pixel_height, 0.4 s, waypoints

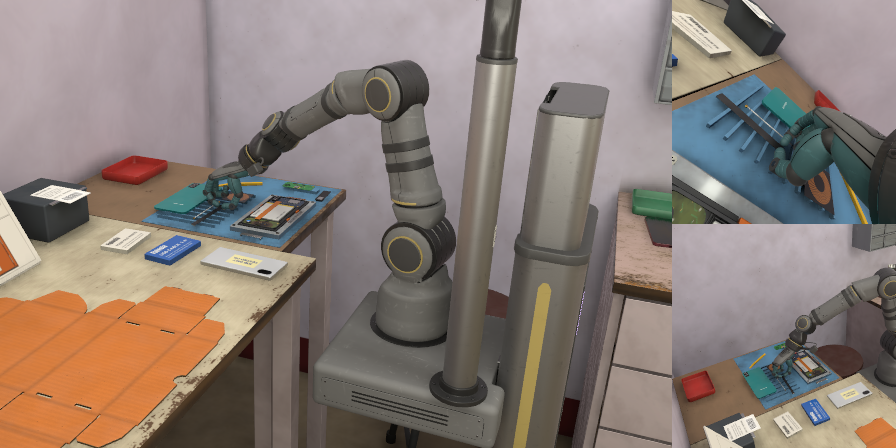R -218 575 1421, -13 99 -4, -92 -11 38, 0, tips 15 30 91, 15 48 92, 5 37 55. Base. Camera 581, 1 39 92, 100 -3 0

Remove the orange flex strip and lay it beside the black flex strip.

R220208006500500500505t500496500i500504500m500500504 B500500500
